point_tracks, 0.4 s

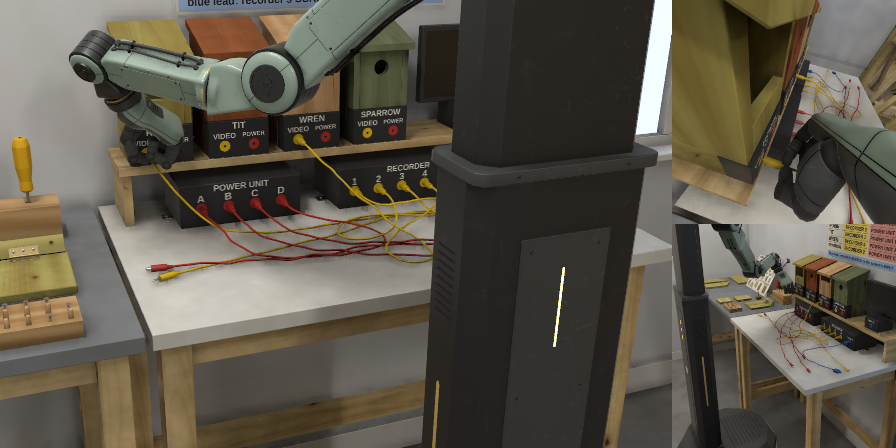R -351 -111 1636, -27 75 60, 94 6 35, 0, tips 21 46 127, 25 65 130, 9 53 78, -13 51 69. Base. Camera 630, 1 -93 -36
0: (158.9, 112.1, 1.563)
1: (143.9, 164.1, 1.632)
2: (154.6, 165.0, 1.639)
3: (0.021, 0.046, 0.127)
4: (0.025, 0.065, 0.130)
5: (0.009, 0.053, 0.078)
6: (-0.013, 0.051, 0.069)
base: (0.000, 0.000, 0.000)

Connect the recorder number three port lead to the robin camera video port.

0: (156.8, 109.9, 1.574)
1: (141.7, 161.5, 1.643)
2: (152.4, 162.5, 1.650)
3: (0.025, 0.063, 0.118)
4: (0.029, 0.046, 0.119)
5: (0.009, 0.054, 0.075)
6: (-0.013, 0.051, 0.068)
